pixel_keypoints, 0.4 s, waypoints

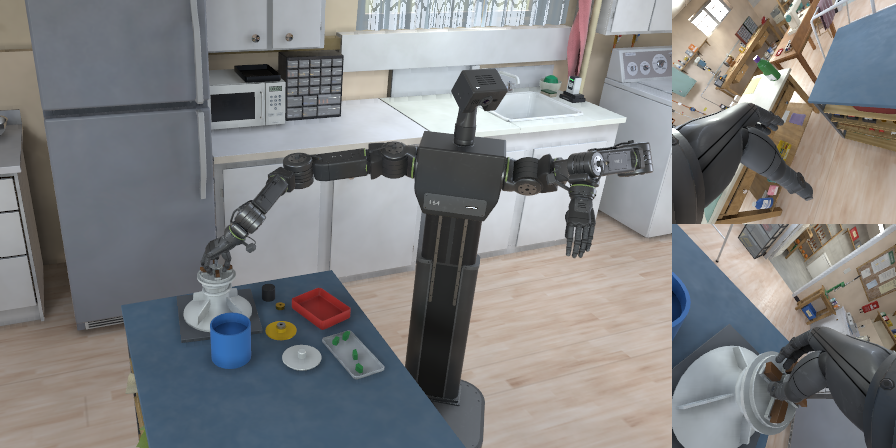R -351 135 1968, -9 78 62, -97 7 -24, 26, tips 12 19 104, 20 59 106, 5 58 105, -8 33 56, -18 33 50. L 584 49 1666, -4 89 45, 23 -43 87, 81, tips 13 10 103, 18 -89 104, 3 -90 105, -11 -90 102, -24 -88 86. Base. Camera 1202, 4 -89 -45

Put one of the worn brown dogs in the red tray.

R381522501386567500376570502t500510500i500489500m500490500r500500500l500500500 L740463500729514500732542500 B500500500
